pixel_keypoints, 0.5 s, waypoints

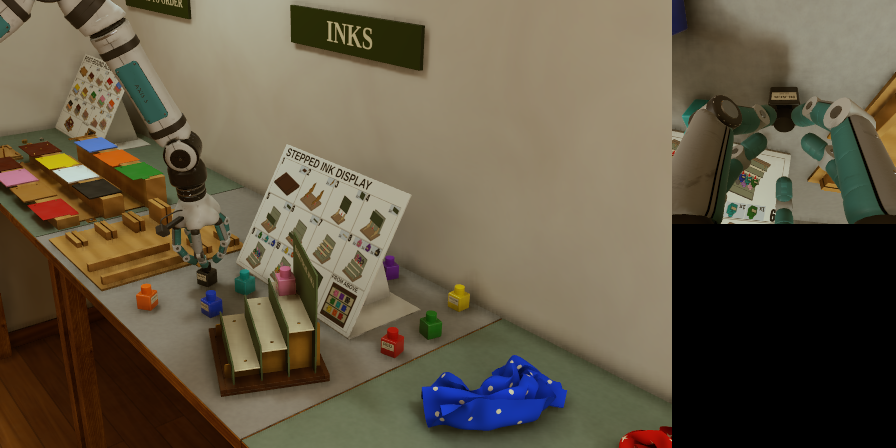R -285 68 1621, 9 85 51, -5 -51 86, 60, tips 0 -25 147, 23 -8 147, 15 20 146, -38 53 146, -23 -8 147. Base. Camera 1617, 0 -92 -38

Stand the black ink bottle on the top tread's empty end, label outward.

R360485505368569506372541503t500500500i501500500m500500500r500500500l500501500 B500500500
